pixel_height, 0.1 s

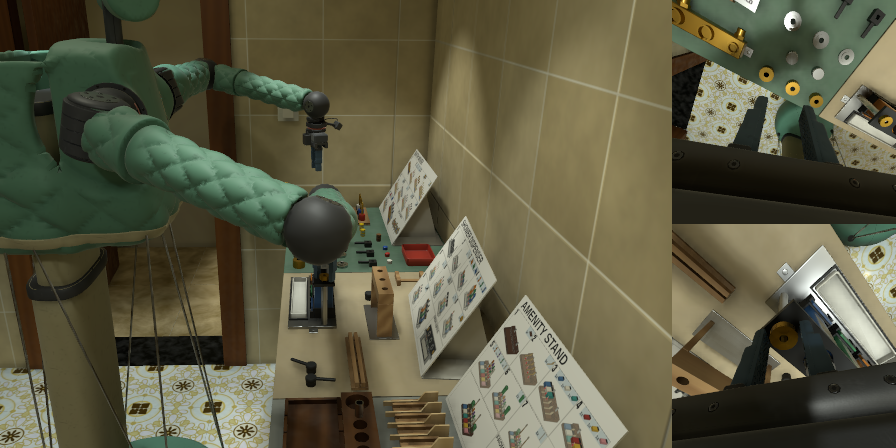R -23 679 1415, 0 100 0, -88 0 47, 34. L -61 524 1954, 0 100 0, 32 0 -95, 35. Base. Camera 835, 0 35 94, 100 -1 0

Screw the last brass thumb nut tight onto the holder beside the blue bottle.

R324274156500498500469 L315165311 B500500500
